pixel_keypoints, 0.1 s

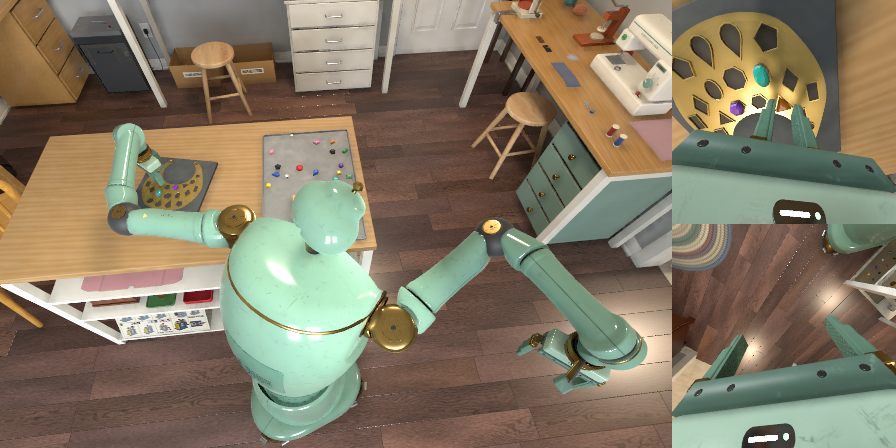R 471 314 772, -1 55 84, -83 -47 30, 110. L -641 -159 1257, 0 53 85, -81 -50 32, 23. Base. Camera 1009, 0 -54 -84

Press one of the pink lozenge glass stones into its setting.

R742691500 L306395492318426493325434493 B500500500
